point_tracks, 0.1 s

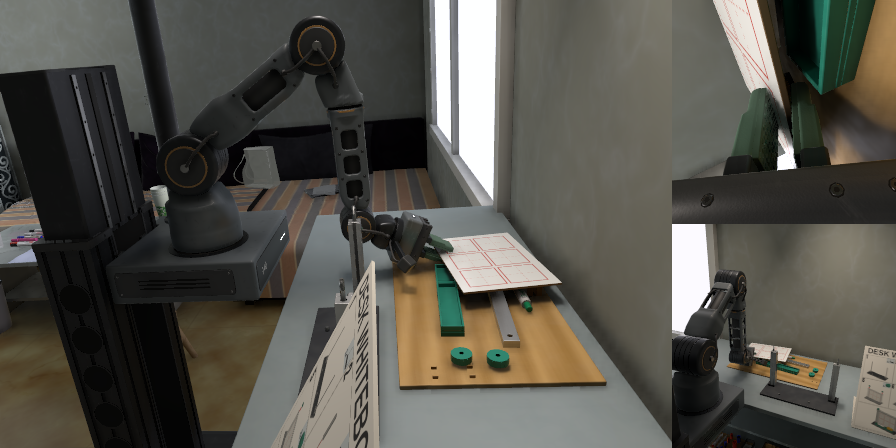R 219 55 1022, 94 31 15, -34 89 29, 14. Base. Camera 446, -9 -94 -33
0: (388.2, 231.9, 1.004)
1: (445.7, 242.6, 1.018)
2: (439.0, 257.2, 1.027)
base: (0.000, 0.000, 0.000)

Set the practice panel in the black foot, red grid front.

0: (388.7, 231.9, 1.004)
1: (444.2, 247.2, 1.021)
2: (440.0, 255.7, 1.026)
